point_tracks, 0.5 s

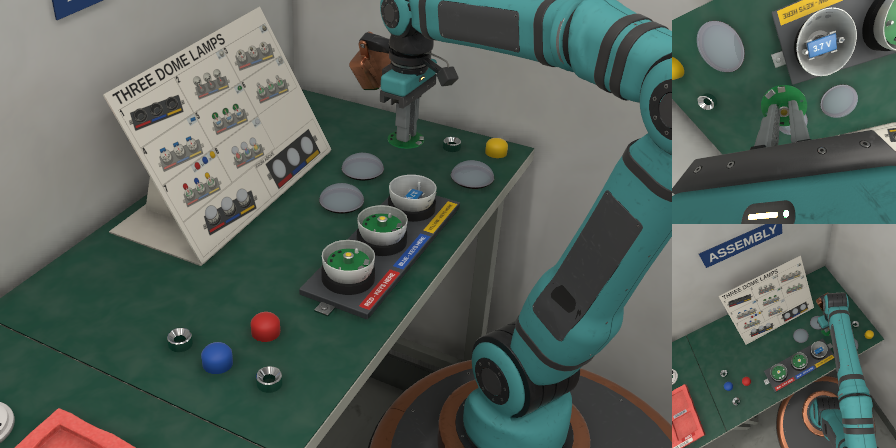R 123 -162 1471, 1 82 57, -57 47 -68, 15. Camera 1612, 0 -82 -57
0: (408.6, 66.5, 1.403)
1: (410.6, 126.3, 1.483)
2: (400.4, 134.2, 1.460)

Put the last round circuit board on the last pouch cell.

0: (417.5, 98.9, 1.338)
1: (418.6, 160.8, 1.415)
2: (408.4, 167.5, 1.397)
